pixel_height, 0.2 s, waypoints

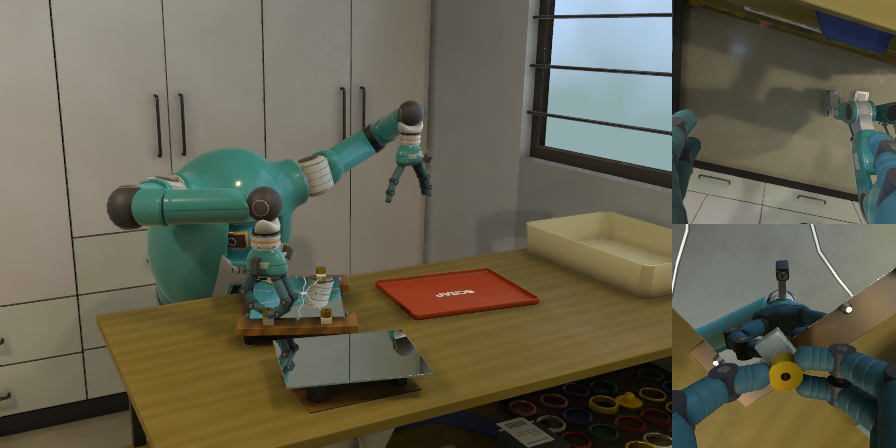R -141 575 1442, 1 100 -1, 87 -1 -50, 15, tips 0 -17 129, 12 15 130, -12 15 131. L 210 469 2117, 0 100 1, -79 0 -61, 126, tips 0 75 145, 12 -74 147, -12 -74 147. Base. Camera 640, 0 26 97, 100 0 0

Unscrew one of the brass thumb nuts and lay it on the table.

R267310073500500500486t500507496i500492496m500491495 L407193171499500500500 B500500500
